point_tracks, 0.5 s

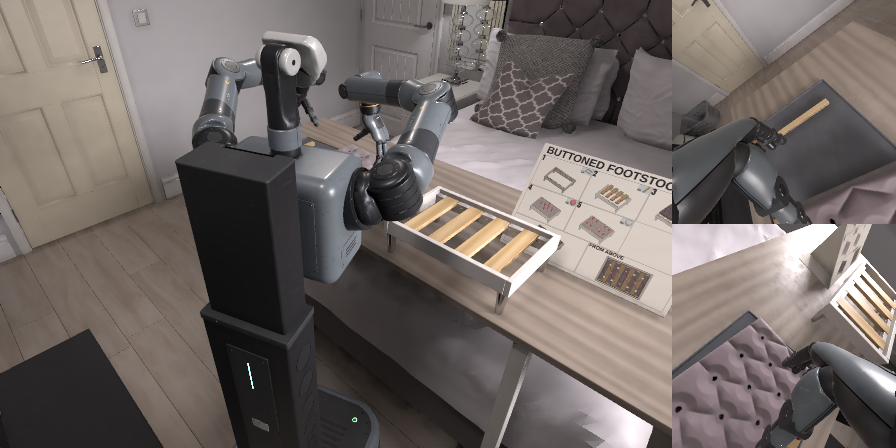R 109 -246 1445, -36 56 75, 68 70 -20, 96, tips 17 -13 122, 29 104 124, 6 107 125, -18 107 121. L -113 -360 1597, 31 90 31, 70 0 -71, 96, tips 17 13 122, 29 -102 125, 6 -107 125, -18 -107 121. Base. Camera 767, -2 -83 -56
0: (383.9, 122.3, 1.355)
1: (355.9, 137.3, 1.456)
2: (380.2, 160.6, 1.433)
3: (0.017, -0.013, 0.122)
4: (0.029, 0.104, 0.124)
5: (0.006, 0.107, 0.125)
6: (-0.018, 0.107, 0.121)
10: (292.9, 92.4, 1.560)
11: (314.7, 122.2, 1.556)
12: (294.1, 127.3, 1.639)
13: (0.017, 0.013, 0.122)
14: (0.029, -0.102, 0.125)
15: (0.006, -0.107, 0.125)
16: (-0.018, -0.107, 0.121)
base: (0.000, 0.000, 0.000)

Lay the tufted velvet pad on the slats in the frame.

0: (383.3, 122.1, 1.355)
1: (355.3, 137.1, 1.456)
2: (379.7, 160.5, 1.432)
4: (0.029, 0.106, 0.123)
6: (-0.018, 0.106, 0.121)
10: (292.4, 92.5, 1.560)
11: (314.2, 122.3, 1.556)
12: (293.7, 127.3, 1.639)
14: (0.029, -0.106, 0.123)
15: (0.006, -0.106, 0.125)
base: (0.007, 0.000, -0.125)
